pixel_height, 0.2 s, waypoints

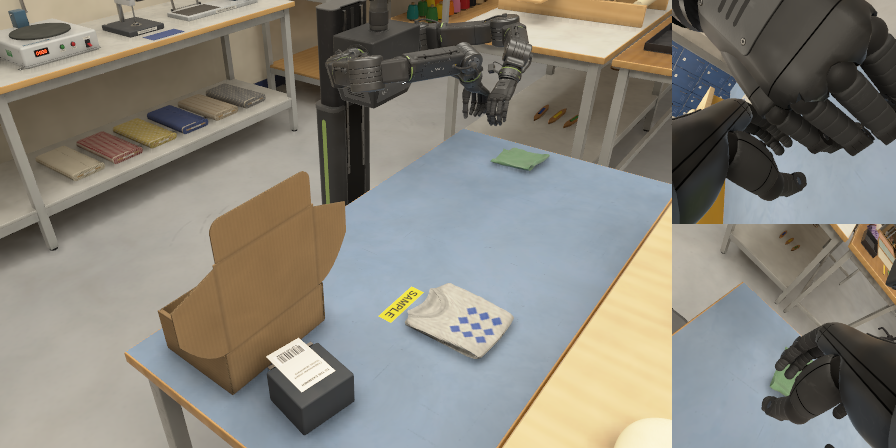R 375 706 1672, -10 99 -11, 64 15 75, 29, tips 12 19 104, 18 60 105, 3 60 105, -11 60 102, -23 62 92. L 442 705 1613, 5 99 -16, 65 9 76, 29, tips 13 -18 104, 17 -60 105, 4 -59 106, -11 -60 102, -23 -61 91. Base. Camera 882, -2 55 84, 100 4 0

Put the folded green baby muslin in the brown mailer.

R468112176499500501501t501499500i500500500m500500500r500500500l500500500 L495119177499500501501t500501500i501499500m500500500r500501500l500500500 B502521500
